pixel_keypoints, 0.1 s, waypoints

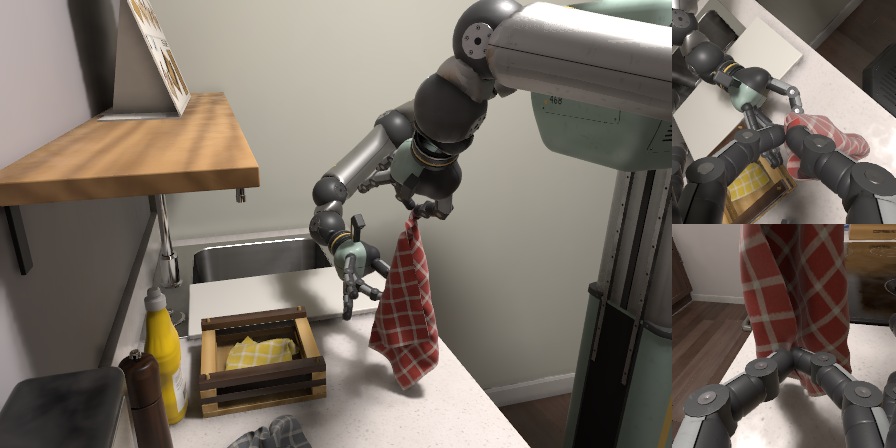R 92 122 860, 48 48 -73, -87 16 -46, 0, tips 0 -1 143, 23 78 145, 0 10 149, -23 84 143. L 119 -28 731, -1 42 91, 78 57 -25, 0, tips 0 10 145, 23 -78 145, 0 -6 146, -23 -79 145. Base. Camera 1465, -1 -94 -33

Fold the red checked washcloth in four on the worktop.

R526524514563579521552583519t500524484i500499500m500457468r500505497 L611412503595480503584470501t500473484m500539471r500500500 B499500500
